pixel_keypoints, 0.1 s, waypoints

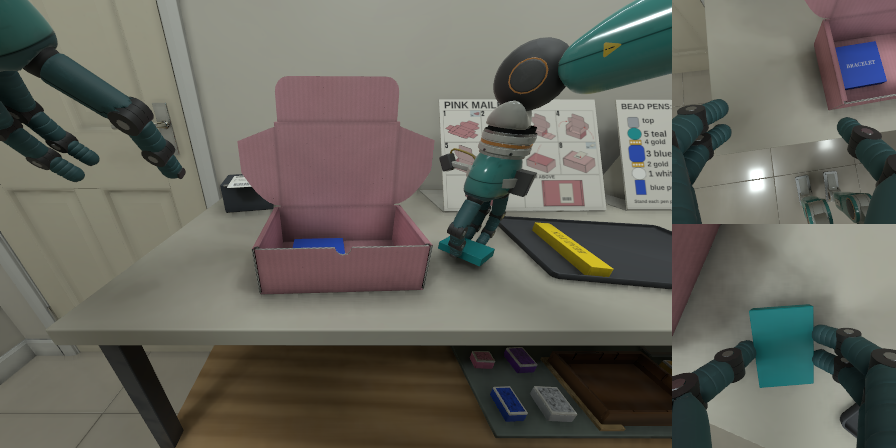R 218 30 397, -3 85 52, 79 -29 53, 45, tips 0 -31 145, 12 30 147, -12 31 146. L -210 -60 230, 10 54 83, 98 8 -16, 90, tips 0 54 146, 12 -53 146, -12 -53 147. Base. Head 0 25. Camera 1052, 0 -91 -42

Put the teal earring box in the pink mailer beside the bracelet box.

R664371441628495459643482443t500513497i500490498m500490498 L118159499335410499236404500t500499500i500500500m500500500 B500500500 E498500
